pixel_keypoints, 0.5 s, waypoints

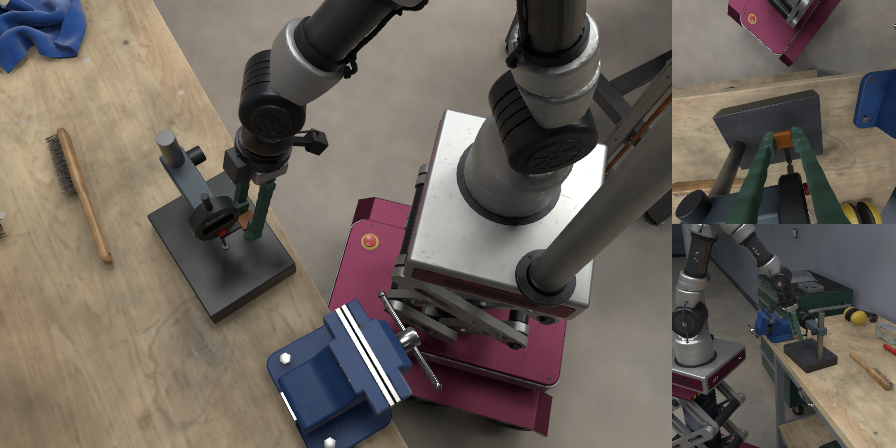R -129 -5 877, -24 53 82, 57 76 -32, 20. Camera 907, 1 -40 -92

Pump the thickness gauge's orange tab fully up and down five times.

R423433524408492519418516523
